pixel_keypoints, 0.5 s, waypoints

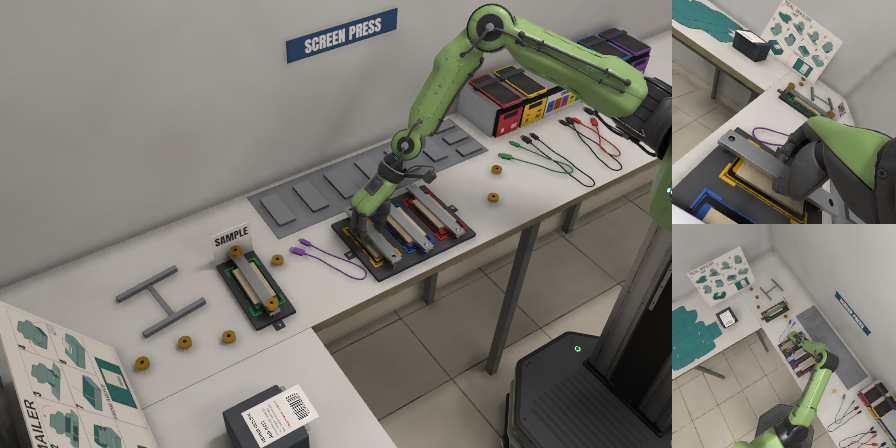R 82 17 1522, 3 73 68, -85 38 -37, 19, tips 15 30 124, 23 64 125, 6 64 125, -11 43 55. Base. Camera 1128, -1 -71 -70

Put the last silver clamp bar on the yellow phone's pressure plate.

R535452501538508499531514503t503526490i499486495m500487494r500500500 B500500500
